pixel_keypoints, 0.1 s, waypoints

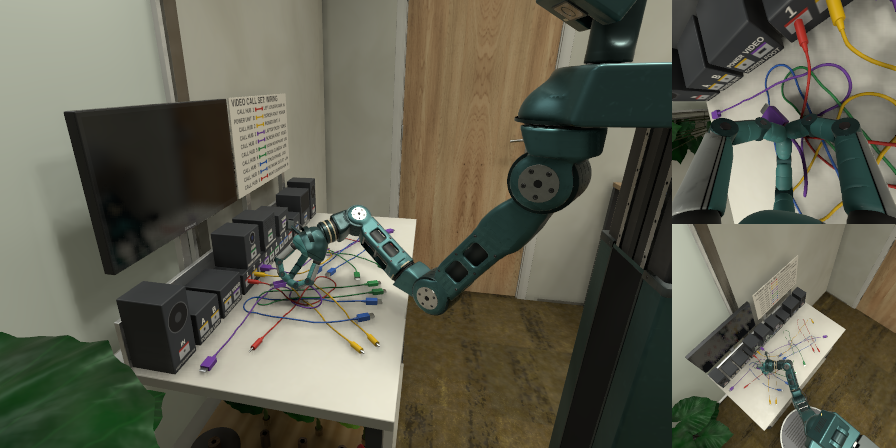R -126 149 954, -56 82 7, 74 46 49, 0, tips 0 -5 134, 9 5 137, -9 5 137. Base. Camera 535, -1 -94 -35

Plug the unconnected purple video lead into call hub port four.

R484517575453560599462568595t500510493i482490484m518490484 B500500499
